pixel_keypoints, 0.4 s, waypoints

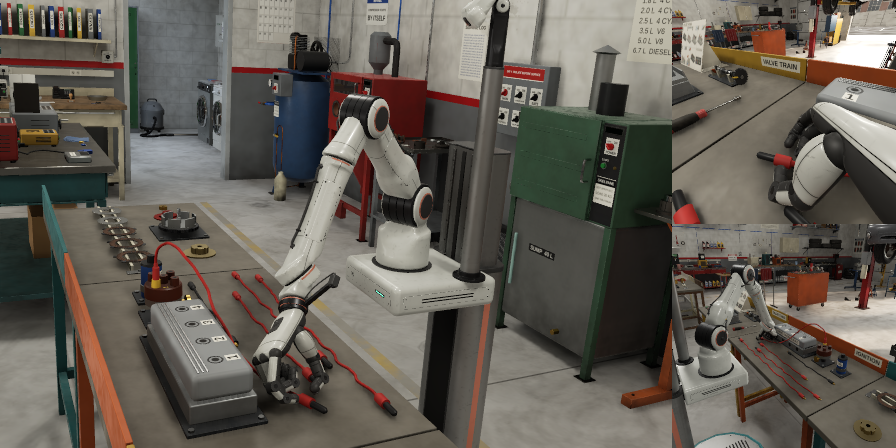R -61 359 1425, 39 91 -16, -67 16 -73, 22, tips 24 36 155, 24 96 157, 9 62 105, -14 58 94, -30 56 85. Base. Camera 1622, 6 -96 -26

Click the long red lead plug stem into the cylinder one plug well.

R448690502475767500464775504t500500500i500500500m500500500r500500500l500500499
